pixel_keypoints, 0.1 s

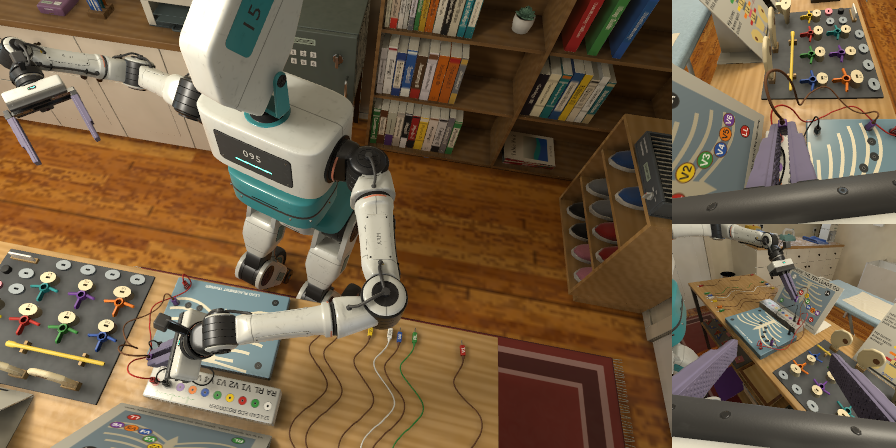R -646 -184 1039, 49 87 -2, -83 46 -31, 128. L -387 289 935, -70 37 62, 3 -84 54, 11. Base. Camera 1145, 2 -53 -84

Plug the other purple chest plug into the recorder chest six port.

R207320499 L364701516333709504331723510 B500500500
